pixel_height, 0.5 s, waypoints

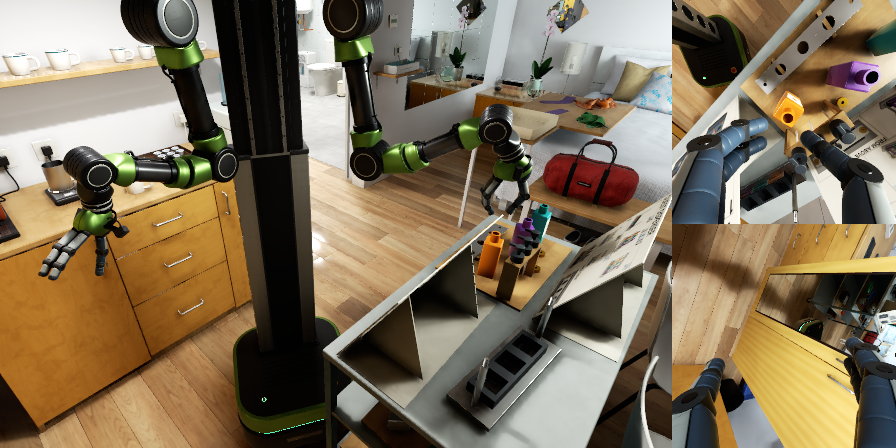R -575 546 685, -31 77 -56, -9 -61 -79, 126, tips 0 -75 146, 12 74 147, -12 74 147. L 436 519 911, -5 100 0, 100 5 -4, 35, tips 0 27 146, 12 -26 147, -12 -26 147. Base. Camera 744, 0 53 85, 100 0 0

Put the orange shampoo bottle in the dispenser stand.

R076270198500500500500i500500500m500500500 L498224176500500500499t500500500i500500500m500500500 B500500500
